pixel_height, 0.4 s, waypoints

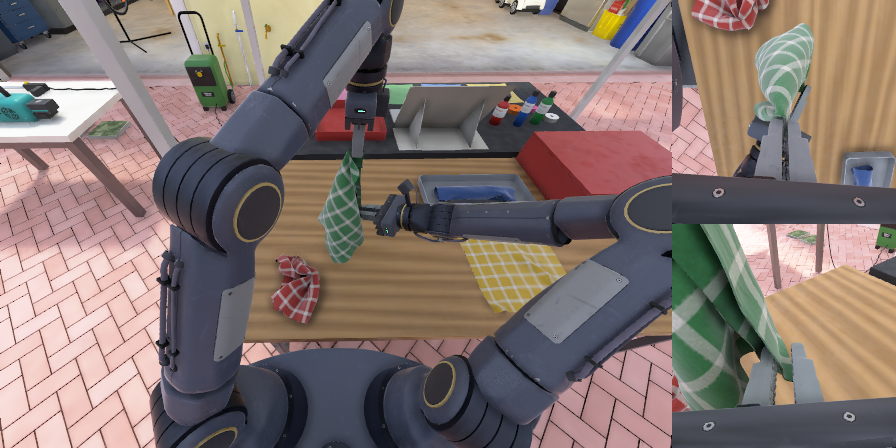R 64 518 455, -81 37 46, 50 0 87, 12. L 43 297 425, 0 100 -1, 12 1 99, 2. Base. Head 0 52. Camera 693, 0 78 62, 100 0 0

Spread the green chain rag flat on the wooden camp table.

R357210172500500500500 L357148396500500500498 B500500500
